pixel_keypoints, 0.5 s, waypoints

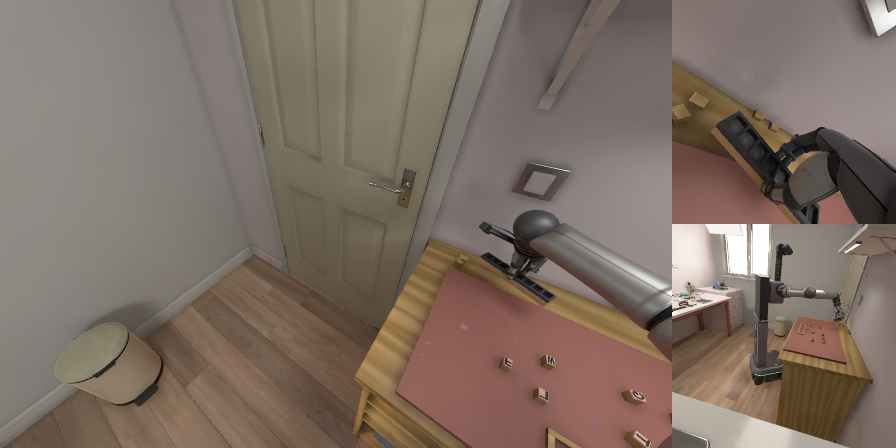R 458 125 599, -4 83 55, 89 -23 40, 27, tips 13 20 104, 20 59 105, 6 59 105, -8 36 47. Base. Head 0 40. Camera 1441, 0 -76 -64

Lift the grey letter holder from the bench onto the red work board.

R685559363659620390659604400t502517495i499491498m500492497r500499500 B500500500 E500500
